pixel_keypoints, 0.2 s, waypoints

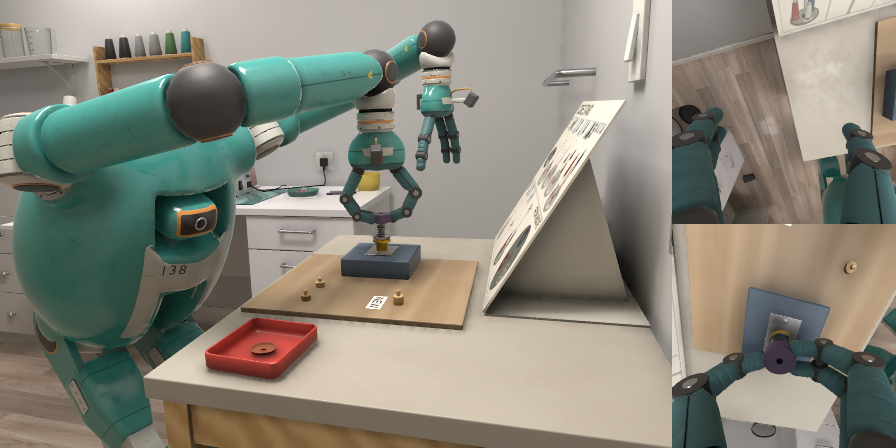R 70 -3 892, 5 98 20, -100 4 3, 21, tips 0 -25 130, 12 14 131, -12 12 131. L 207 -131 1118, 4 98 20, -57 19 -80, 126, tips 0 75 145, 12 -74 147, -12 -74 147. Camera 266, -4 -98 -20

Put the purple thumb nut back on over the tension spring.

R540387501549497495535496509t500508497i500495497m500493497 L599313500584408500614398500
